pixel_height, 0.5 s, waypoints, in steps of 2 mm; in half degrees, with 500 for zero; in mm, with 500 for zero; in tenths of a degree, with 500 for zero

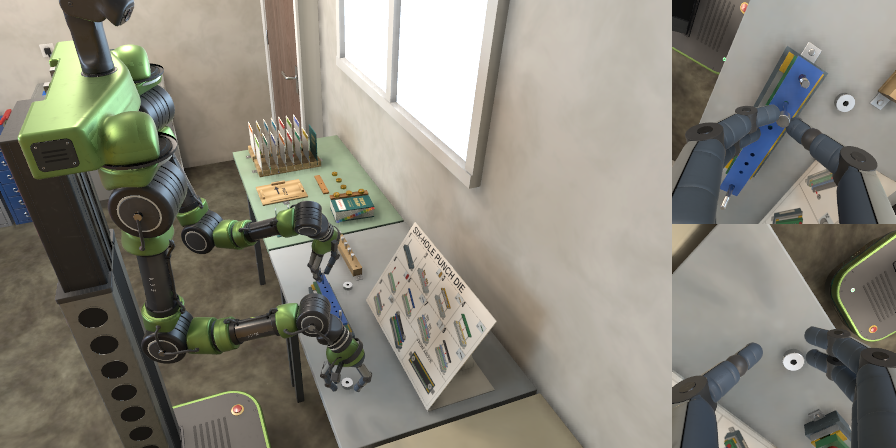R -1 1043 803, 0 100 0, -97 0 23, 38, tips 0 -28 145, 12 27 146, -12 27 146. L -59 991 1170, -7 100 0, 71 5 70, 14, tips 0 10 145, 12 -12 145, -12 -29 147. Base. Camera 1935, -1 57 82, 100 2 0

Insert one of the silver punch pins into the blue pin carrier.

R345383446500500500501t500500500i500500500m500500500 L324272469500500500486t500497499i500503499m500500500 B500500500
